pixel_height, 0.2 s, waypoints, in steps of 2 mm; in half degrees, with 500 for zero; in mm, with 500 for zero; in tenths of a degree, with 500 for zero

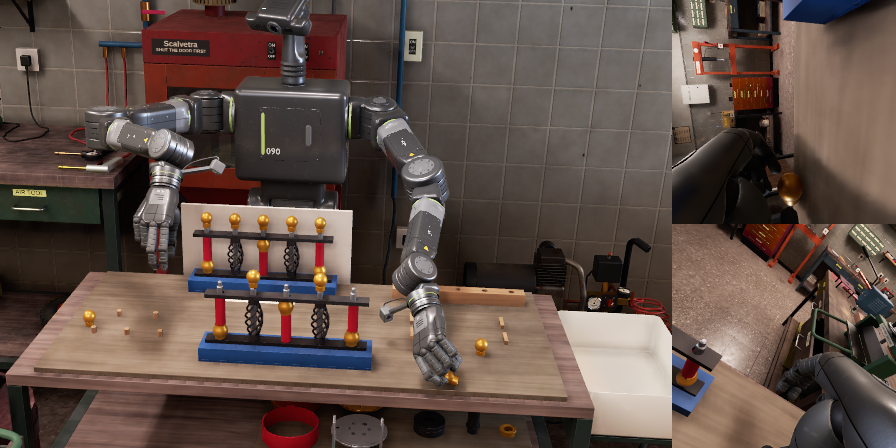R -322 680 1587, 0 100 -6, -13 -6 -99, 56, tips 15 11 125, 24 82 126, 6 82 126, -10 40 66, -22 39 59. L 244 849 1431, 65 68 -34, 46 0 89, 22, tips 16 -21 106, 17 -73 107, 6 -43 74, -10 -40 66, -21 -39 60. Base. Camera 1755, 1 35 94, 100 -3 0

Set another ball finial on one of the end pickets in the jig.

R164256538500500500500t500500500i500500500m500500500r500500499l501500500 L452382449500500500501t500501500i500500500m500500500r500500500l500500500 B500500500
